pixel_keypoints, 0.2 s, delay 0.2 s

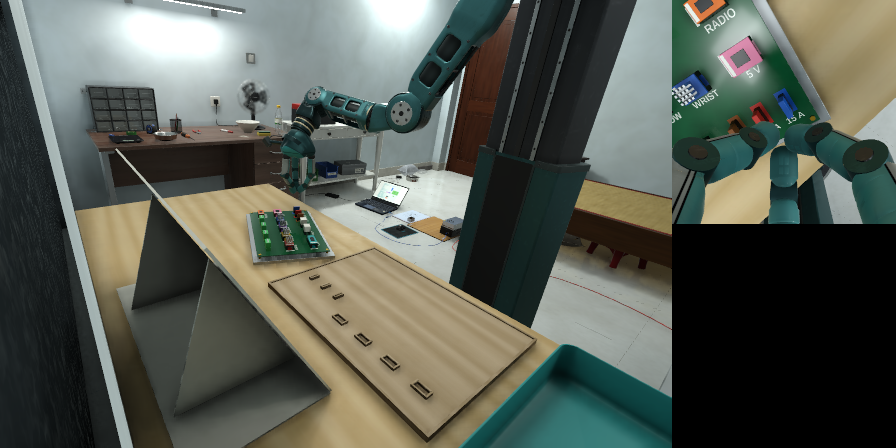R -112 -107 994, -7 92 39, 69 -24 68, 4, tips 0 -13 155, 8 5 153, -8 5 153. Base. Camera 400, 7 -92 -39

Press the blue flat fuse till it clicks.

R444351490416418457472413521t500428498i566538499m434538500 B500500500
